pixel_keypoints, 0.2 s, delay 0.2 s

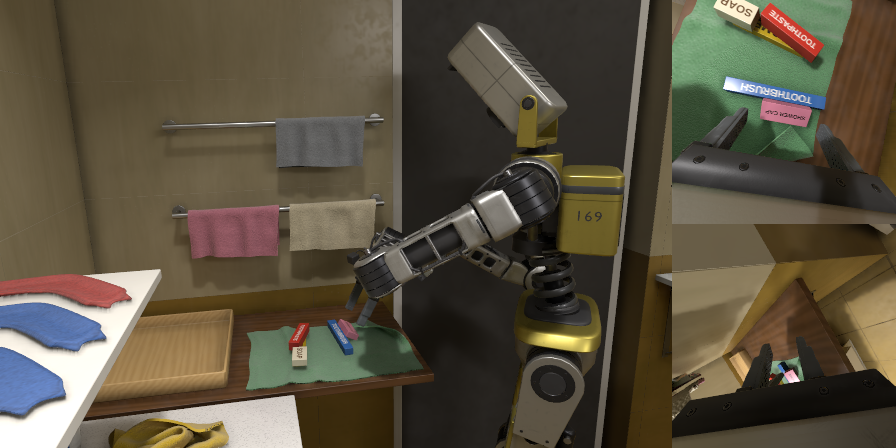R 156 166 1374, -65 67 35, 70 71 -4, 34. L 52 232 1243, -43 90 9, -24 -21 95, 96. Base. Camera 571, -3 -97 -23

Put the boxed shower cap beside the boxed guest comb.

L538572500512620500524646500 B500500500
